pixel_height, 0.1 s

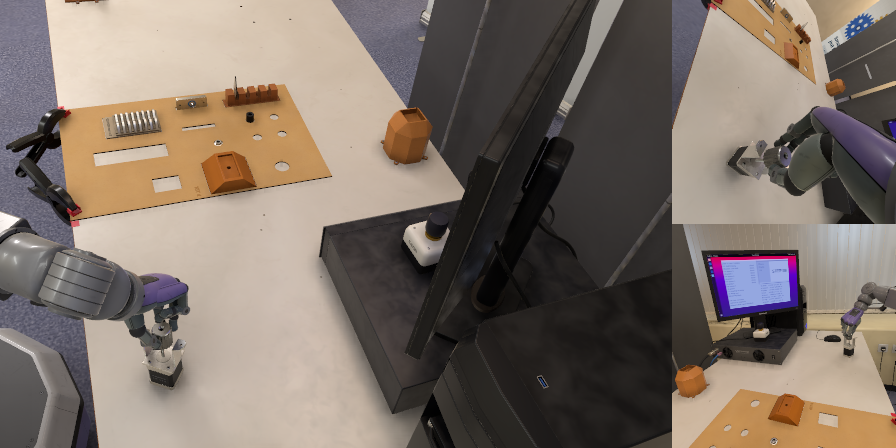R -168 800 505, 22 96 -17, 28 10 95, 22, tips 15 26 122, 25 63 123, 6 63 122, -8 29 65, -17 30 57. Camera 921, 8 73 68, 99 -11 0

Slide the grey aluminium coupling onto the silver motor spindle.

R162333113498500501485t502520494i498488497m500491496r500500498l501500501
